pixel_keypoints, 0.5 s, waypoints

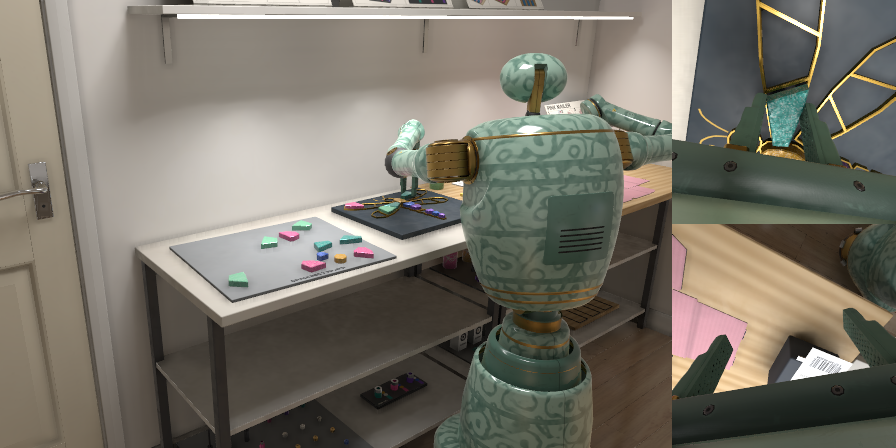R 825 -171 2009, -1 95 33, -25 31 -92, 110. L 258 -116 2156, 0 95 32, 74 22 -63, 34. Base. Camera 638, 0 -95 -32

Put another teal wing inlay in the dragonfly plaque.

R752368500 L573404501576455503566452500 B500500500
